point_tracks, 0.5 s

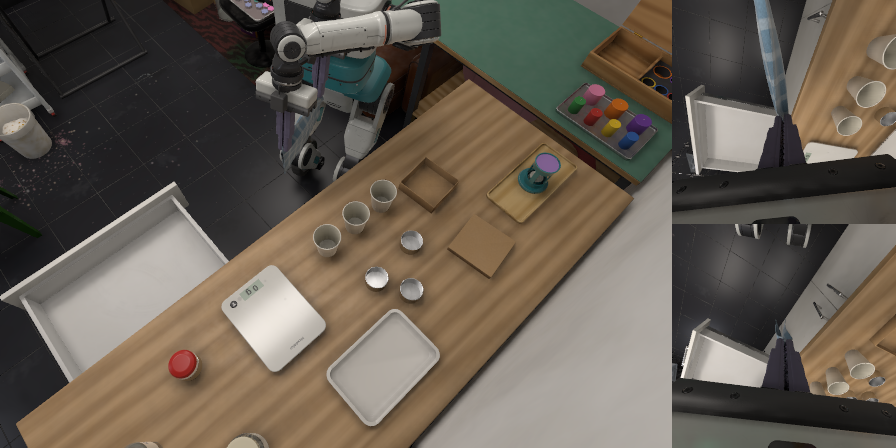R -46 -351 1108, -12 64 76, 91 38 -18, 2. L -125 -195 1029, -12 64 76, 91 37 -18, 2. Base. Camera 1932, 1 -45 -90
0: (321.8, 46.1, 1.017)
1: (313.7, 88.5, 1.110)
2: (321.4, 91.2, 1.106)
10: (285.3, 101.2, 0.938)
11: (288.1, 145.0, 1.027)
12: (280.0, 141.9, 1.031)
base: (0.000, 0.000, 0.000)

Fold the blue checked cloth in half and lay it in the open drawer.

0: (321.9, 46.3, 1.016)
1: (314.1, 88.8, 1.109)
2: (321.3, 91.3, 1.105)
10: (285.8, 101.3, 0.938)
11: (288.0, 145.0, 1.027)
12: (280.7, 142.2, 1.031)
base: (0.040, 0.000, -0.026)
